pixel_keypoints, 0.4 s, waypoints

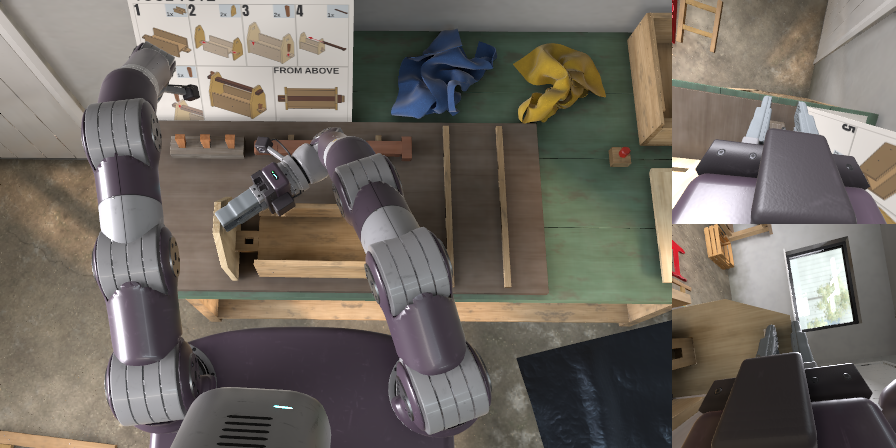R -190 -9 1241, -82 56 -14, -4 -29 -96, 22. L -391 -196 1352, -41 26 87, 1 -96 29, 35. Base. Camera 2192, -1 -29 -96

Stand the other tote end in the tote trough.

R464435499409494491407489508 L305305500295325500292364500 B500500500
